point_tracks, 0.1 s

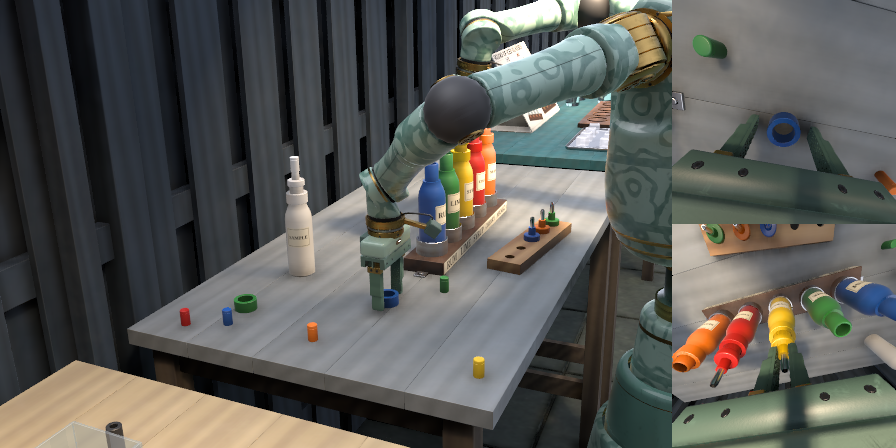R 264 -195 1627, -13 90 41, -48 30 -82, 13. L 93 128 1391, 5 94 33, -49 32 -81, 68. Base. Camera 593, -5 -95 -32
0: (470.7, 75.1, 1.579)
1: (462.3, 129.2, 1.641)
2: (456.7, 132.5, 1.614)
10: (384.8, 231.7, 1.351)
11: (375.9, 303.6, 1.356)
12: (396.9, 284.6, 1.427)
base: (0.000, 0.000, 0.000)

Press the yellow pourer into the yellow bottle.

0: (470.4, 75.7, 1.579)
1: (464.3, 128.9, 1.651)
2: (454.6, 134.4, 1.603)
10: (385.4, 232.0, 1.351)
11: (381.4, 299.4, 1.372)
12: (392.8, 289.1, 1.411)
